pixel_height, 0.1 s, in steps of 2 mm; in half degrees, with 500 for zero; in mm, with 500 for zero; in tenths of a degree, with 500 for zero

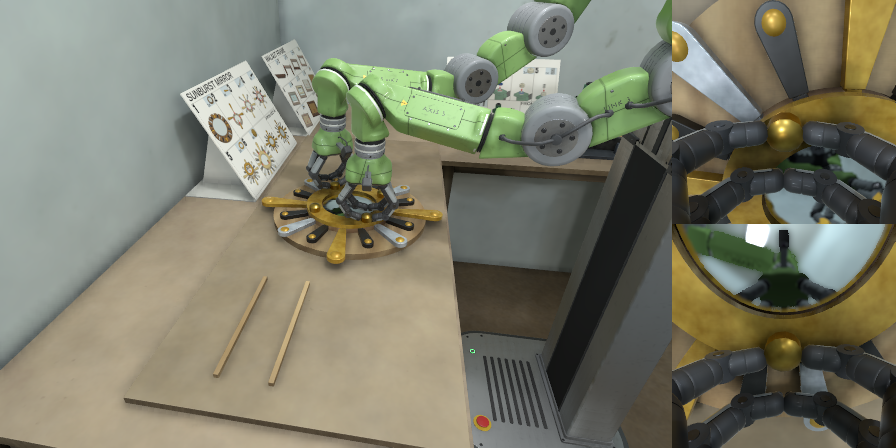R -12 448 928, -3 100 7, -90 0 -43, 21, tips 17 -18 132, 18 19 131, -18 6 130, -18 -7 130. L 68 448 770, 1 100 7, -99 0 14, 21, tips 19 19 132, 18 -18 131, -18 -6 130, -18 7 130. Base. Camera 1304, 0 52 85, 100 0 0

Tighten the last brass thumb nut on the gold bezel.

R330183428500500500503t500499500i500501500m500502499r500499499 L366215428500500500502t500501499i500498500m500499499r500502499 B500500500
